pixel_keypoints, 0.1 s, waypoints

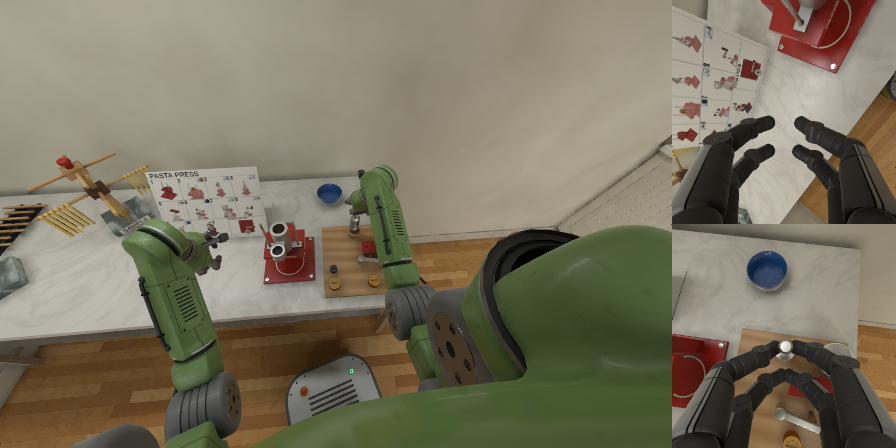R 81 -60 815, -11 18 98, 97 -20 15, 7, tips 18 -10 145, 18 14 146, -18 6 146, -18 -4 146. L -367 87 650, -17 19 97, 39 91 -12, 21, tips 18 19 147, 18 -18 146, -18 -18 146, -18 18 146. Base. Camera 837, 0 -59 -81

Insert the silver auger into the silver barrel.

R529459495520474497524473495t500525485i500464478m500466476r500537473 L355538500375551500371536499t500500500i500499499m500500499r500500499 B501500500
